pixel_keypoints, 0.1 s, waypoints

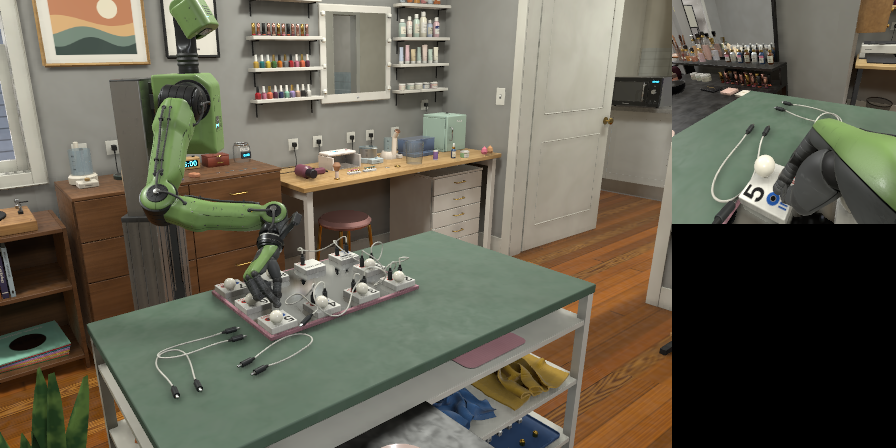R -134 178 1207, 43 89 -15, -71 22 -67, 0, tips 8 46 121, 18 47 124, 7 44 71, -10 40 63. Base. Camera 1415, -2 -96 -29

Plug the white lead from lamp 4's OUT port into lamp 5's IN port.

R417541502442609503435613503t506497501i500502501m500500498r500501498
